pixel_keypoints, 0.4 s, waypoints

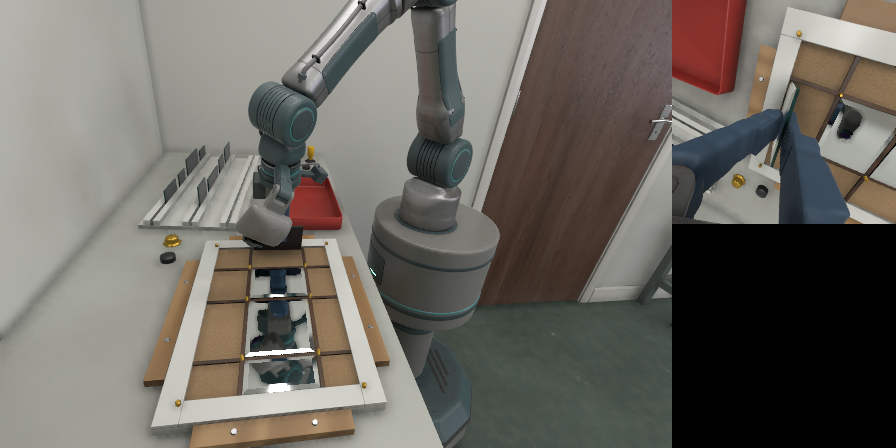R -113 20 676, -14 72 68, 14 69 -71, 4. Base. Camera 405, 8 -88 -48

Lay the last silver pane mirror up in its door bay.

R442441501440503511441526492 B501500500
